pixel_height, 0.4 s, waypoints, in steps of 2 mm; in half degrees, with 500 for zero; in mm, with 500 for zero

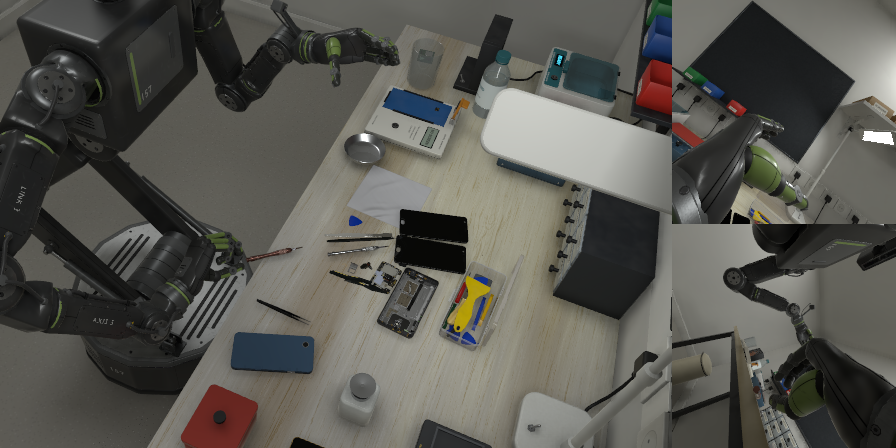R -105 989 734, 81 36 46, -12 -67 74, 15, tips 15 20 125, 21 52 125, 4 48 118, -9 40 66, -22 39 59. L 115 692 962, 34 -4 -94, -85 42 -33, 96, tips 15 12 123, 21 -106 124, 4 -106 125, -13 -107 122, -28 -104 102. Camera 1783, 7 77 64, 100 -9 0

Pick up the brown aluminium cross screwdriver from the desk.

R232257391553517495502t500500500i499501500m500504505r500500500l500500500 L363065545500500500500
